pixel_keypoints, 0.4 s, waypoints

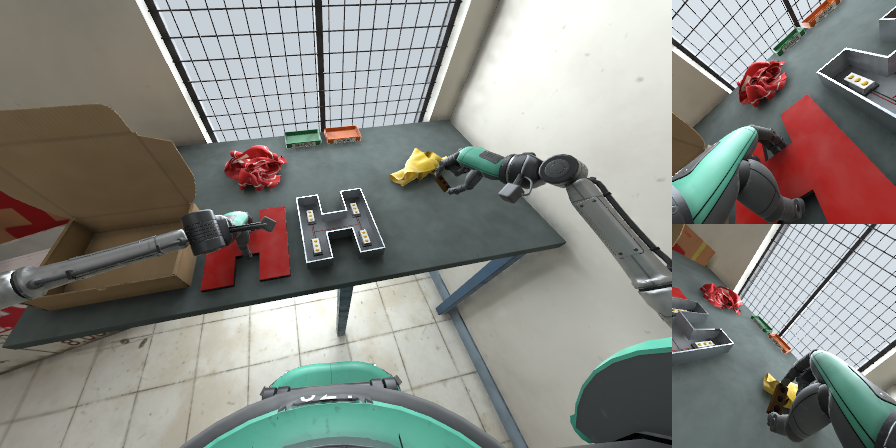R 280 -111 578, -24 31 92, -53 -83 14, 25, tips 15 17 124, 15 71 125, 6 45 63, -10 43 56, -22 41 50. L -232 49 597, -1 60 80, 20 78 -59, 69, tips 15 -6 124, 24 -89 125, 6 -90 125, -10 -40 65, -21 -39 59. Base. Head -4 46. Camera 519, 1 -61 -79

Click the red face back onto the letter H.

R646393500610441502604428498t502521495i503479494m500500500r500499501l500500500 L396480490411541499412508484t502472497i499514500m500514499r500500496l501499496 B500500500
